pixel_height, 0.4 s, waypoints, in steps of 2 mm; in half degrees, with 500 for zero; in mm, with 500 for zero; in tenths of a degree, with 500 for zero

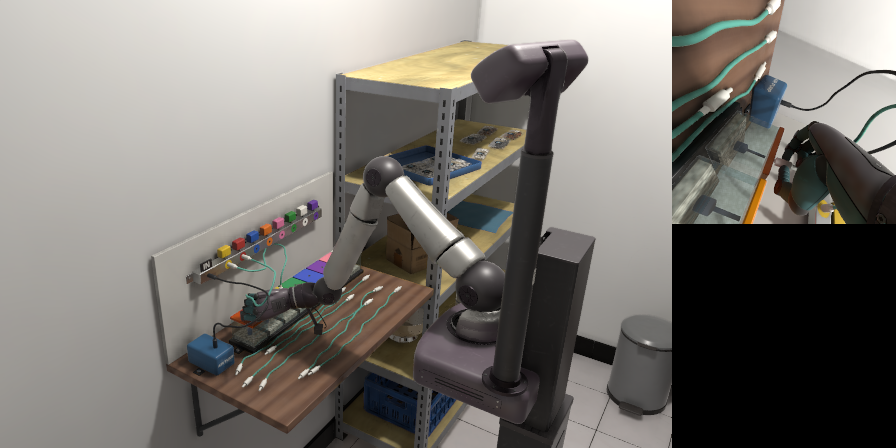R -244 889 1414, -78 30 55, -59 -5 -80, 0, tips 16 36 106, 19 56 108, 7 45 62, -10 43 56, -22 42 51. Base. Camera 1854, 0 41 91, 100 0 0

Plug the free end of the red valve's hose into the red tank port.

R245311478494499498501t504520487i504480486m500499501r500500500l501499501 B500500500
